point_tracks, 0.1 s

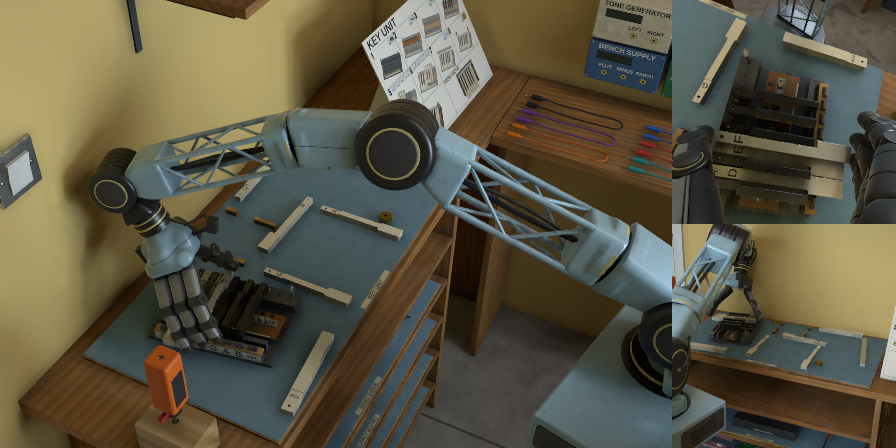R -212 133 1569, 50 74 45, -17 60 -79, 152, tips 0 -99 172, 30 98 173, 0 95 174, -30 100 172. Camera 1223, 0 -75 -67
0: (174.7, 249.4, 1.515)
1: (227.2, 267.7, 1.637)
2: (200.5, 332.6, 1.502)
3: (0.000, -0.099, 0.172)
4: (0.030, 0.098, 0.173)
5: (0.000, 0.095, 0.174)
6: (-0.030, 0.100, 0.172)

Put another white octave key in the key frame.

0: (175.4, 253.7, 1.522)
1: (227.5, 271.7, 1.644)
2: (201.0, 336.7, 1.508)
3: (0.000, -0.096, 0.173)
6: (-0.030, 0.096, 0.174)
